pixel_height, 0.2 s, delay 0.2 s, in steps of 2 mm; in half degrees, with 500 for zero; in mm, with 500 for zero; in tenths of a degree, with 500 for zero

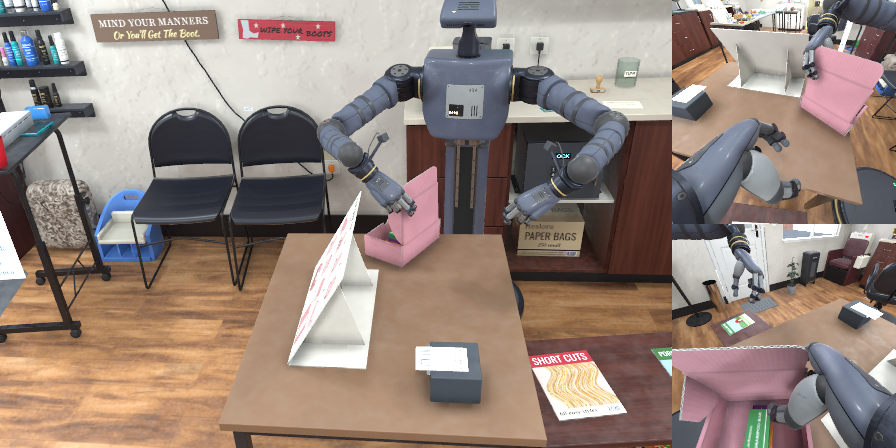R 145 845 1570, 43 83 36, 52 10 -85, 50, tips 15 14 124, 24 79 125, 6 80 125, -10 40 66, -22 40 58. L 449 844 1477, -16 83 54, 91 -9 41, 50, tips 15 -14 124, 24 -79 125, 6 -80 126, -10 -40 66, -21 -39 60. Base. Camera 1828, -3 49 87, 100 6 0

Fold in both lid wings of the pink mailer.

R402193512500500500500t500500500i500500500m500500500r500500502l501499501 L516213492500500500499t500500500i500500500r500500500l500500500 B500500500
